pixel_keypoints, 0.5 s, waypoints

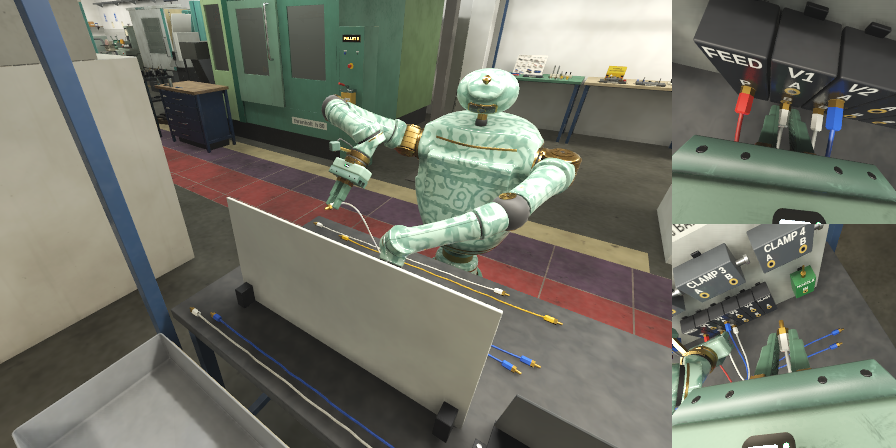R -7 -58 916, -47 88 2, -67 -37 64, 15. L 81 243 817, -36 93 -4, -80 -29 52, 15. Base. Camera 701, -1 -86 -52

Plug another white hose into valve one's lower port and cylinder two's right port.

R516412499499471505494466494 L547579495526645488533650497 B500500500
